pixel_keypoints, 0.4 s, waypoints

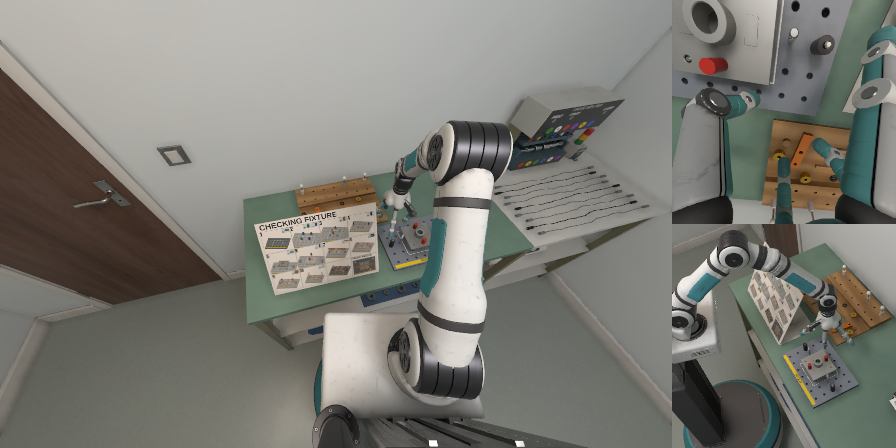R 243 -43 971, -1 58 82, -87 -41 28, 85, tips 0 -57 147, 113 -37 129, 27 38 147, -28 38 147, -112 -37 130. Base. Camera 861, 0 -59 -81

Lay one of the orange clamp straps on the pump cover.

R550451536553481543537477522t500516500i500500500m489485500r511484500l500500500
